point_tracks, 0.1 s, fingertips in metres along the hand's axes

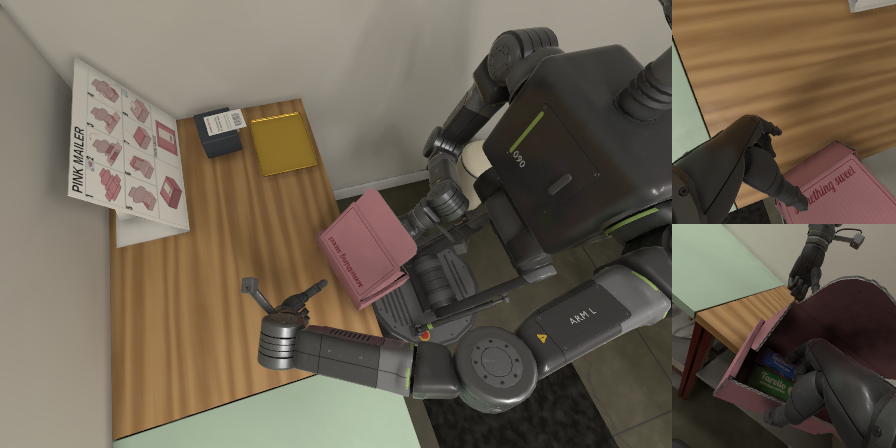R 121 85 846, -20 49 85, -88 28 -37, 53, tips 15 0 125, 15 93 126, 6 44 74, -10 40 66, -21 39 60. L -66 157 737, 49 -34 80, 63 -49 -60, 69, tips 15 11 123, 15 -103 125, 6 -43 74, -10 -40 66, -21 -39 59. Base. Camera 1665, 6 -43 -90
0: (399.2, 234.5, 0.744)
1: (393.5, 251.3, 0.860)
2: (370.0, 260.3, 0.833)
3 thumb: (0.015, 0.000, 0.125)
4 index: (0.015, 0.093, 0.126)
5 middle: (0.006, 0.044, 0.074)
6 ring: (-0.010, 0.040, 0.066)
7 little: (-0.021, 0.039, 0.060)
10: (271.1, 324.2, 0.640)
11: (317.7, 285.4, 0.710)
12: (294.6, 299.8, 0.763)
13 thumb: (0.015, 0.011, 0.123)
14 index: (0.015, -0.103, 0.125)
15 middle: (0.006, -0.043, 0.074)
16 ring: (-0.010, -0.040, 0.066)
17 little: (-0.021, -0.039, 0.059)
base: (0.000, 0.000, 0.000)

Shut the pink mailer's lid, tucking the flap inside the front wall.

0: (395.9, 236.1, 0.745)
1: (391.3, 252.3, 0.861)
2: (367.2, 261.6, 0.834)
3 thumb: (0.015, -0.001, 0.125)
4 index: (0.015, 0.094, 0.126)
5 middle: (0.006, 0.044, 0.075)
7 little: (-0.022, 0.039, 0.059)
10: (271.0, 324.1, 0.640)
11: (317.6, 285.3, 0.710)
12: (294.5, 299.8, 0.763)
14 index: (0.015, -0.105, 0.124)
